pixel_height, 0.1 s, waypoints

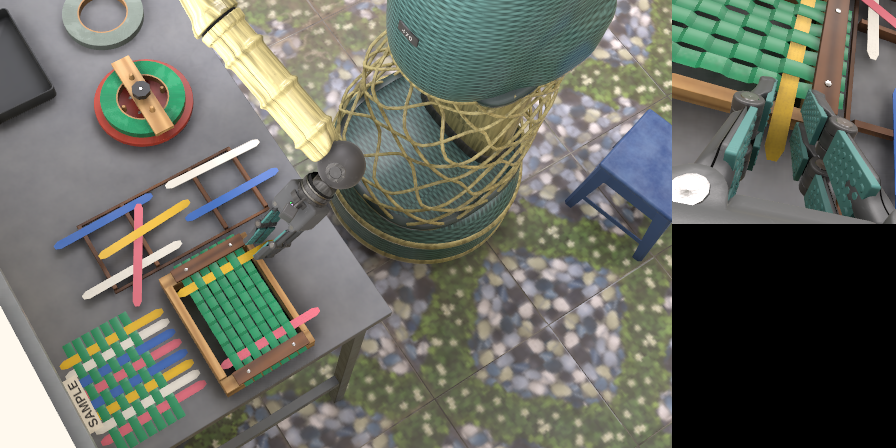R -29 1629 646, -60 70 -39, -55 0 84, 24. Base. Camera 1684, 6 92 39, 100 -7 0

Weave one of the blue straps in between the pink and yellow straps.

R263237077500500500503 B500500500
